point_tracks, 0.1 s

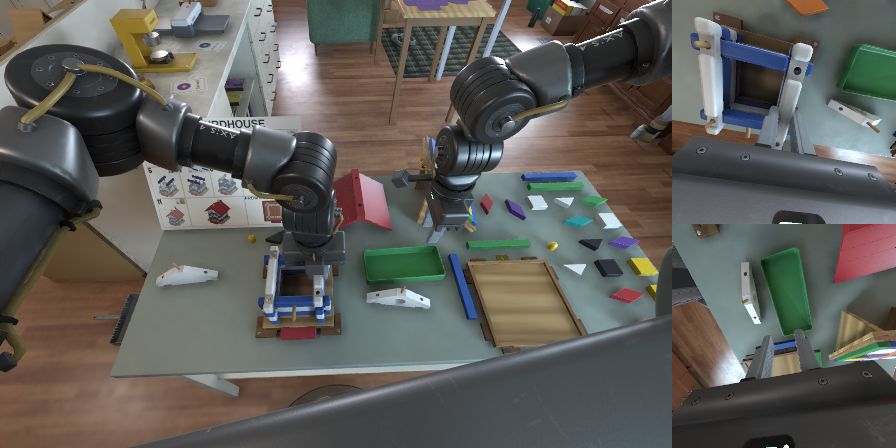R 194 12 598, 0 59 81, -4 -81 59, 30. L -38 102 608, 1 59 81, 100 -3 2, 17. Base. Head -12 54. Camera 693, 0 -59 -81
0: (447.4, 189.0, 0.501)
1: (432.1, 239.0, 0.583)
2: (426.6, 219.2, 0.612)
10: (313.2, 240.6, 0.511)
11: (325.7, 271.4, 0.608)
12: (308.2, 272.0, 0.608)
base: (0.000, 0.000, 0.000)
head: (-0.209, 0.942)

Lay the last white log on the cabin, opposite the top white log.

0: (447.5, 189.1, 0.501)
1: (432.2, 239.1, 0.583)
2: (426.7, 219.2, 0.612)
10: (313.9, 245.7, 0.526)
11: (324.1, 274.8, 0.623)
12: (310.7, 275.3, 0.623)
